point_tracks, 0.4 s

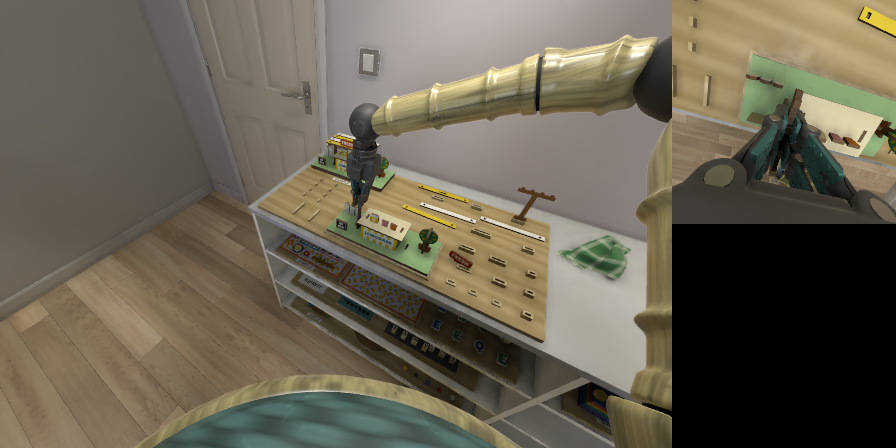R 75 -77 772, 0 72 70, 85 37 -38, 5. Base. Head 9 44. Camera 629, 0 -72 -69
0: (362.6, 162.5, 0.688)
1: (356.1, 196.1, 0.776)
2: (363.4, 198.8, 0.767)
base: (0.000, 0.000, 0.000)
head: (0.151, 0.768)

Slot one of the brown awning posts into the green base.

0: (363.1, 164.2, 0.689)
1: (357.3, 197.9, 0.776)
2: (363.1, 200.0, 0.769)
head: (0.153, 0.768)
